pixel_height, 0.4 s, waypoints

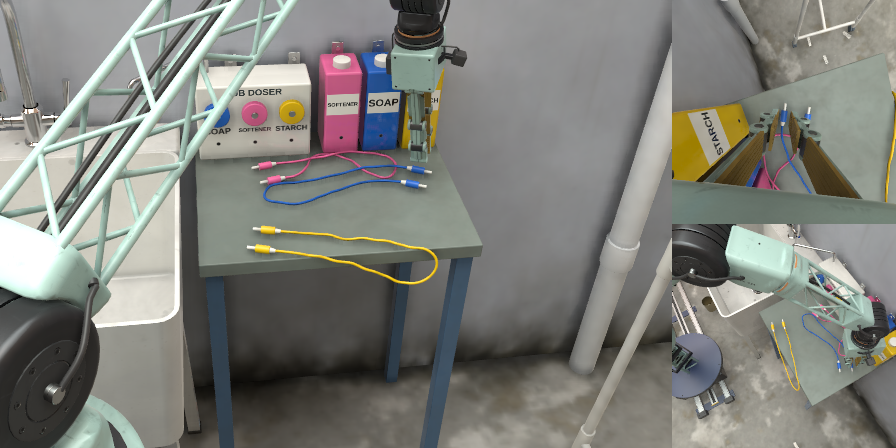R 204 860 1356, 12 99 4, -28 7 -96, 22. Base. Camera 926, 2 62 79, 100 -4 0

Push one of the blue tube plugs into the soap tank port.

R412161026500501500500 B500500500
